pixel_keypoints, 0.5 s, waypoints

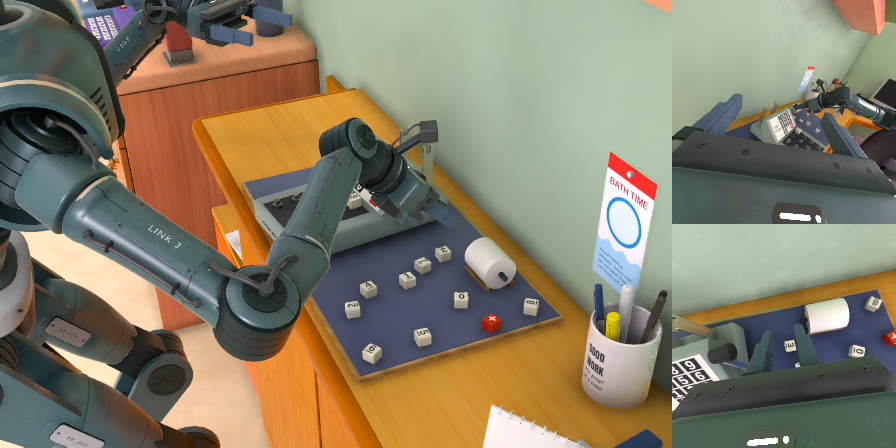R 158 -16 1244, 69 42 59, 38 49 -78, 29. L -115 -322 1393, 88 29 -38, -48 44 -76, 110. Base. Camera 1524, -4 -84 -55

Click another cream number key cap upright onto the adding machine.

R554483528598521526613546527
